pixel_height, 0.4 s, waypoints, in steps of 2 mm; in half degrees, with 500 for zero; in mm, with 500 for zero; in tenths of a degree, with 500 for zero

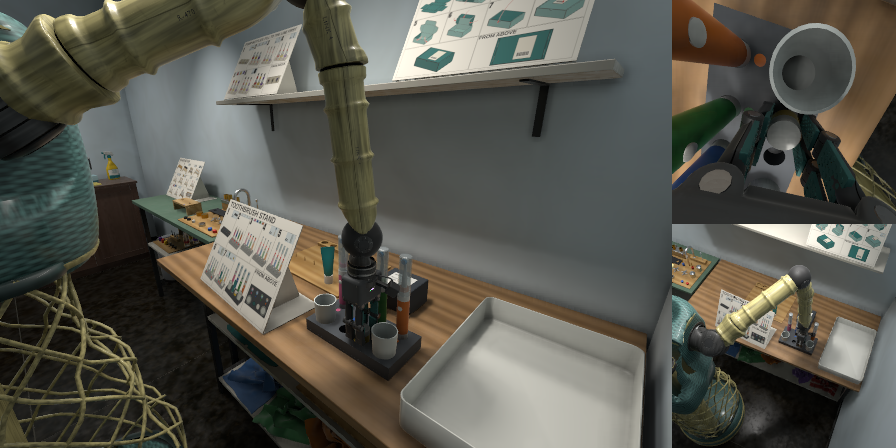R 50 474 622, 0 100 0, -70 0 -72, 35. Base. Camera 1335, -1 32 95, 100 2 0

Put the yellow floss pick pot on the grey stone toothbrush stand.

R361329430500500500515 B500500500
